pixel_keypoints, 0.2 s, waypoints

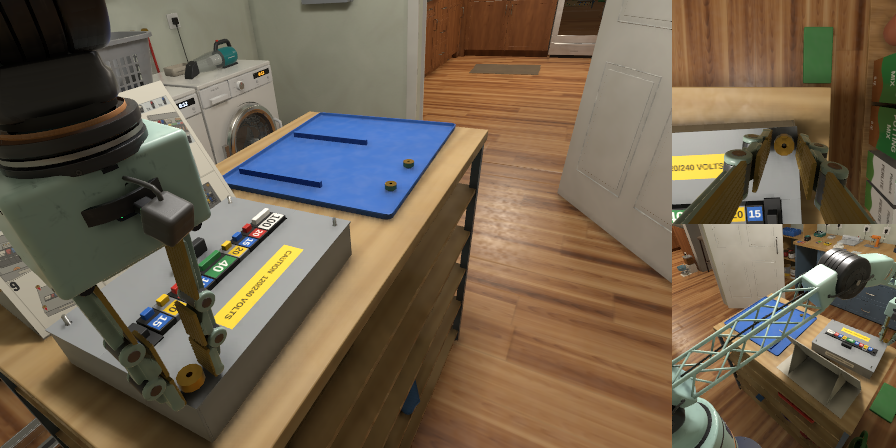R -153 147 400, 9 83 56, -62 49 -62, 35. Base. Camera 1312, -9 -83 -55

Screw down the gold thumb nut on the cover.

R310585506362682517339752490
